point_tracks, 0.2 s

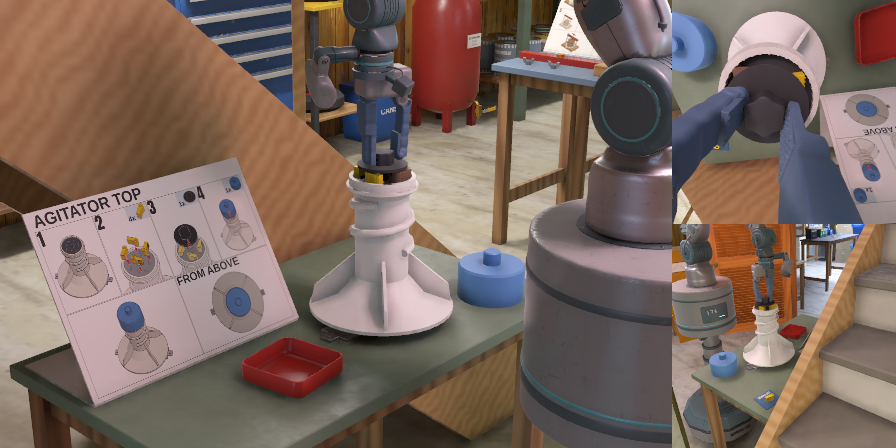R 61 -112 1766, 0 94 34, -92 13 -36, 35. Base. Camera 778, 0 -94 -34
0: (372.6, 83.7, 1.726)
1: (386.8, 153.5, 1.776)
2: (356.4, 157.0, 1.756)
base: (0.000, 0.000, 0.000)

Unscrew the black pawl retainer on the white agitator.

0: (376.5, 84.4, 1.717)
1: (379.0, 154.8, 1.765)
2: (372.1, 157.6, 1.750)
